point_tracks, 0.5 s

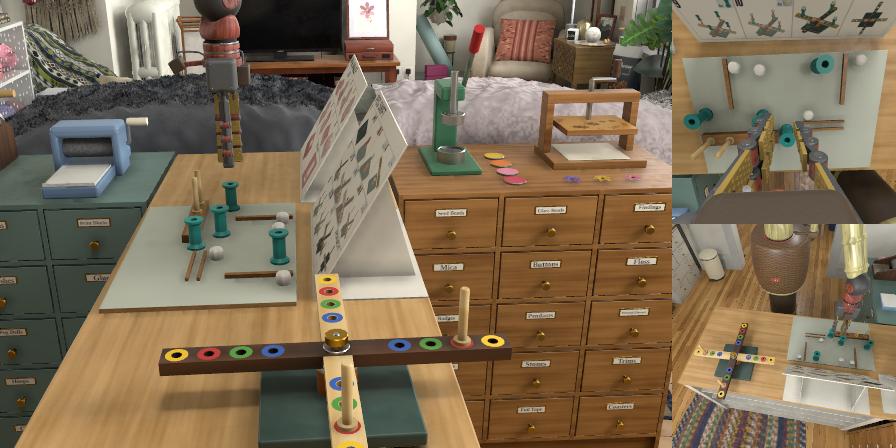R -197 -129 1383, 2 93 36, 6 36 -93, 27. Base. Camera 574, -1 -93 -37
0: (223.3, 88.0, 1.340)
1: (228.9, 149.5, 1.404)
2: (227.1, 156.4, 1.361)
base: (0.000, 0.000, 0.000)

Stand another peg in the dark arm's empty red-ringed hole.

0: (192.0, 85.1, 1.443)
1: (198.7, 142.3, 1.509)
2: (196.1, 148.6, 1.466)
